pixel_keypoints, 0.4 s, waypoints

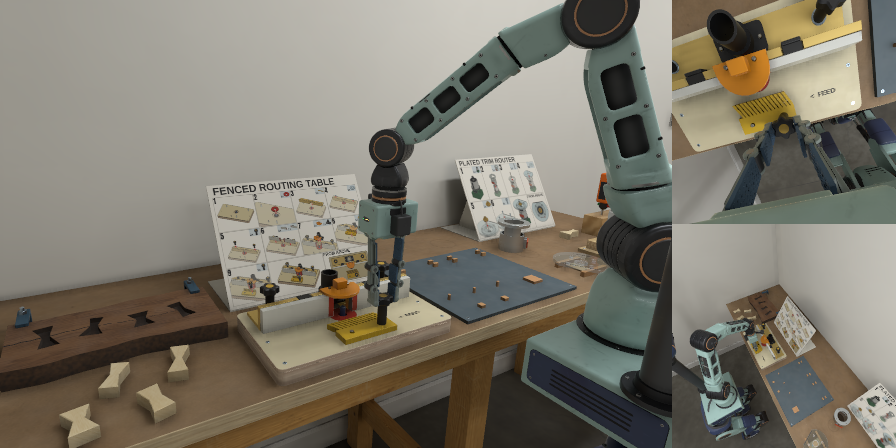R 93 132 877, -2 96 27, 87 -11 47, 33. Base. Camera 474, 2 -96 -28

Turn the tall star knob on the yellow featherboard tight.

R549512501536597520558601482 B500500500
